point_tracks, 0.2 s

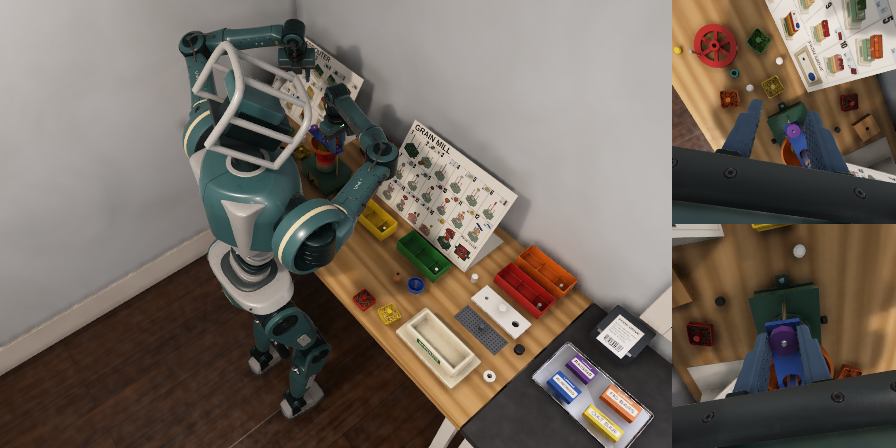R 4 -254 1663, 0 61 79, -73 54 -41, 27. L -118 -470 1629, 0 33 94, 100 -1 0, 43. Base. Camera 1371, 0 -61 -79
0: (336.1, 117.3, 1.568)
1: (341.3, 142.2, 1.673)
2: (330.9, 149.0, 1.653)
10: (295.4, 52.6, 1.516)
11: (308.0, 76.7, 1.629)
12: (288.4, 76.8, 1.629)
base: (0.000, 0.000, 0.000)

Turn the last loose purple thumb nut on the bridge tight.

0: (336.1, 117.5, 1.568)
1: (341.2, 140.9, 1.677)
2: (331.0, 150.7, 1.650)
10: (295.4, 52.6, 1.516)
11: (308.1, 76.7, 1.629)
12: (288.4, 76.8, 1.629)
